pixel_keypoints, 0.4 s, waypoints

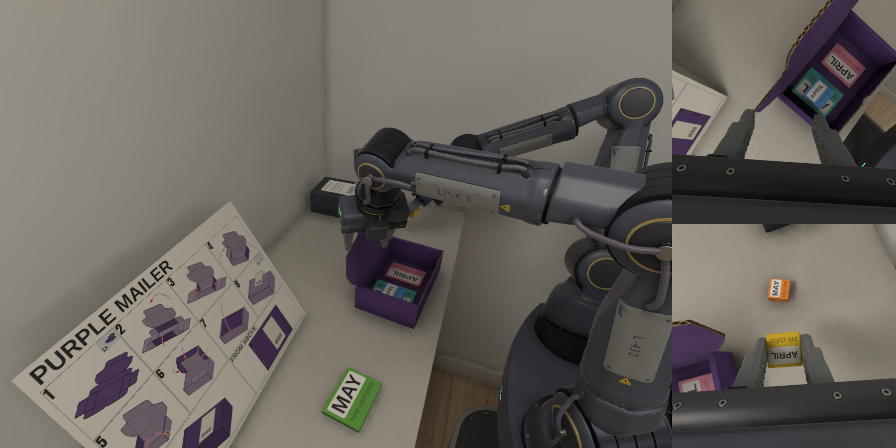R 206 -43 1020, -42 53 74, 62 -43 66, 33. L 57 33 709, -5 55 83, 99 -9 12, 59. Base. Camera 628, 0 -84 -54

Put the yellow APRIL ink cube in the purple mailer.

R606469406571519408579505408 L506467497534530472496516521 B500500500
